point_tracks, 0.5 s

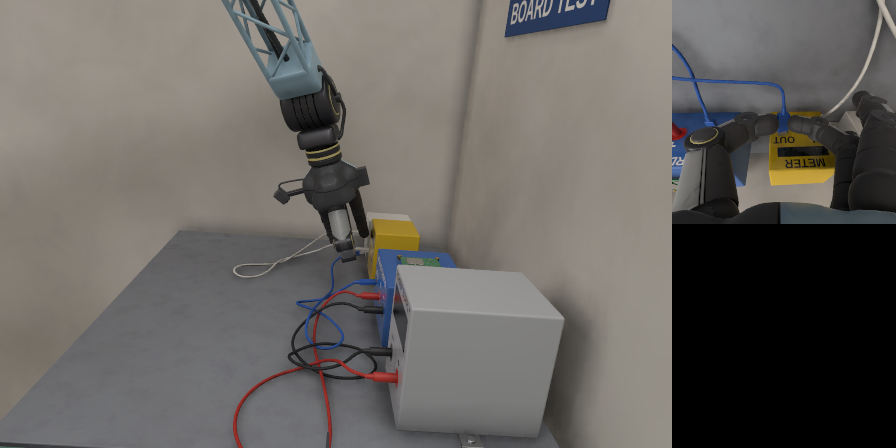R 25 53 940, 24 91 35, 0 -36 93, 9, tips 0 -18 157, 30 94 176, 0 14 161, -30 98 175. Camera 378, 7 -95 -29
0: (332.8, 191.1, 0.898)
1: (348.9, 255.1, 0.927)
2: (348.5, 248.5, 0.954)
3: (0.000, -0.018, 0.157)
4: (0.030, 0.094, 0.176)
5: (0.000, 0.014, 0.161)
6: (-0.030, 0.098, 0.175)

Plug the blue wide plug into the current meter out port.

0: (337.6, 169.4, 0.874)
1: (349.1, 234.1, 0.915)
2: (346.4, 229.7, 0.933)
3: (0.000, -0.013, 0.155)
4: (0.030, 0.095, 0.176)
5: (0.000, 0.007, 0.157)
6: (-0.030, 0.098, 0.176)
